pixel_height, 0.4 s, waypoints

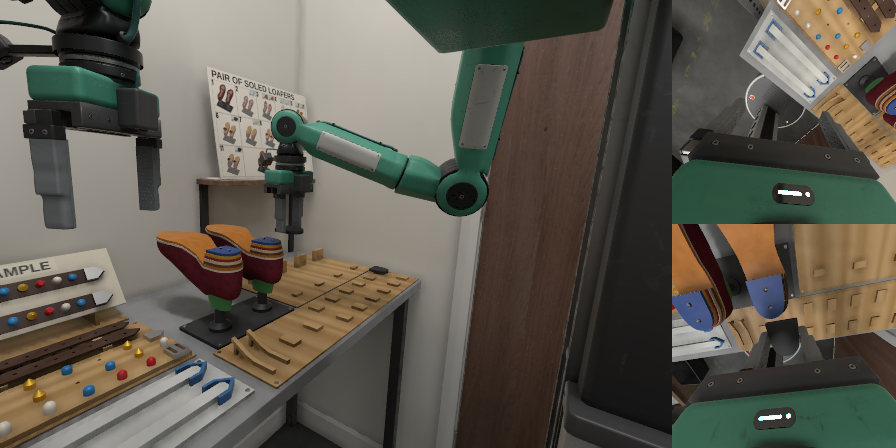R -99 137 722, 0 100 0, 55 0 84, 42. L -227 52 336, 0 100 0, 7 0 100, 110. Base. Camera 353, 1 18 98, 100 -5 0

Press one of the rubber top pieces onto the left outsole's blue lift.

R245231208500500500494 B500500500
